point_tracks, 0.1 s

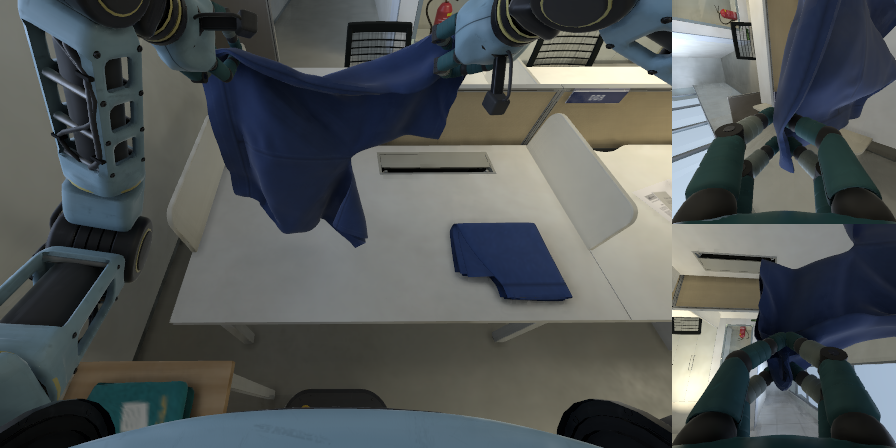R 172 -243 402, -6 -26 96, -100 7 -5, 0, tips 19 -2 131, 19 6 132, -19 8 130, -19 -9 130. L -166 -244 402, 6 -26 96, -6 96 27, 0, tips 19 -1 129, 19 -14 134, -19 -8 133, -19 7 132. Base. Head 0 55. Camera 1573, 0 -57 -82
0: (507.6, 19.4, 0.287)
1: (459.6, 55.7, 0.403)
2: (446.2, 56.3, 0.402)
3: (0.019, -0.002, 0.131)
4: (0.019, 0.006, 0.132)
5: (-0.019, 0.008, 0.130)
6: (-0.019, -0.009, 0.130)
10: (168.0, 18.1, 0.286)
11: (221.5, 62.8, 0.404)
12: (220.7, 47.3, 0.399)
13: (0.019, -0.001, 0.129)
14: (0.019, -0.014, 0.134)
15: (-0.019, -0.008, 0.133)
16: (-0.019, 0.007, 0.132)
base: (0.000, 0.000, 0.000)
head: (0.000, 0.962)

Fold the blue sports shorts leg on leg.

0: (511.5, 19.2, 0.284)
1: (462.1, 56.7, 0.400)
2: (448.5, 57.3, 0.400)
3: (0.019, 0.027, 0.110)
4: (0.019, -0.036, 0.095)
5: (-0.019, -0.028, 0.100)
6: (-0.019, 0.028, 0.102)
10: (168.9, 17.7, 0.284)
11: (222.5, 63.7, 0.402)
12: (221.8, 48.2, 0.397)
13: (0.019, -0.027, 0.110)
14: (0.019, 0.035, 0.095)
15: (-0.019, 0.035, 0.096)
16: (-0.019, -0.035, 0.096)
head: (0.000, 0.960)
